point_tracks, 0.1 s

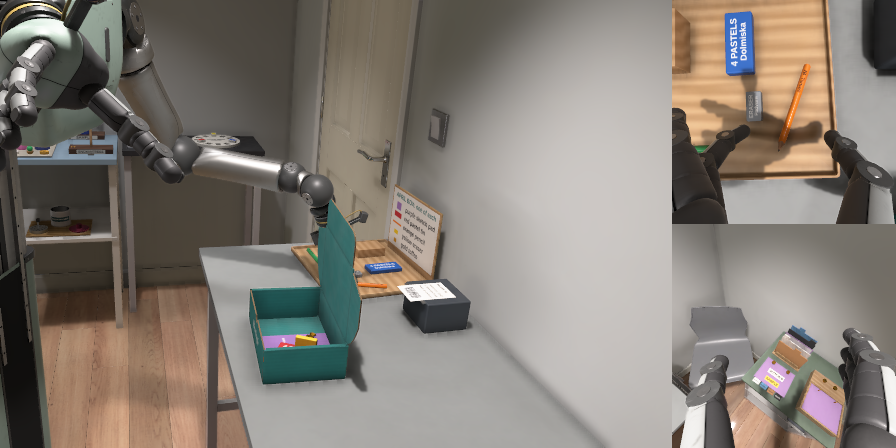R -195 -59 495, 52 74 -43, -55 -10 -83, 126, tips 0 -75 145, 23 74 147, 0 74 147, -23 74 147. L 28 112 1541, 31 81 49, 26 43 -87, 86, tips 0 57 145, 23 -102 129, 0 -47 147, -23 -103 129. Base. Camera 695, 8 -93 -35
0: (48.9, 58.3, 0.547)
1: (165.0, 166.8, 0.556)
2: (5.8, 130.1, 0.435)
3: (0.000, -0.075, 0.145)
4: (0.023, 0.074, 0.147)
5: (0.000, 0.074, 0.147)
6: (-0.023, 0.074, 0.147)
10: (331.2, 228.8, 1.481)
11: (351.8, 277.8, 1.495)
12: (340.3, 257.2, 1.587)
13: (0.000, 0.057, 0.145)
14: (0.023, -0.102, 0.129)
15: (0.000, -0.047, 0.147)
16: (-0.023, -0.103, 0.129)
base: (0.000, 0.000, 0.000)

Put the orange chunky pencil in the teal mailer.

0: (48.7, 58.6, 0.547)
1: (165.0, 167.0, 0.556)
2: (5.7, 130.7, 0.434)
10: (335.1, 228.9, 1.479)
11: (354.3, 275.8, 1.504)
12: (341.5, 259.1, 1.578)
13: (0.000, 0.048, 0.145)
14: (0.023, -0.102, 0.130)
15: (0.000, -0.036, 0.136)
